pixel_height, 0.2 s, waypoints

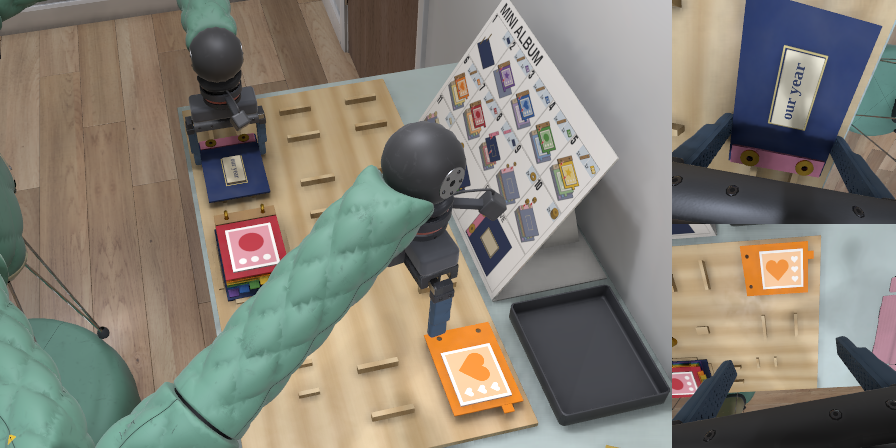R 78 826 676, 0 100 0, 39 0 -92, 110. L -211 1034 1171, 0 100 0, -97 0 -23, 105. Camera 1065, -1 72 69, 100 2 0

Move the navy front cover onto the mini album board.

R413289238500500500500 L229151030500500500505
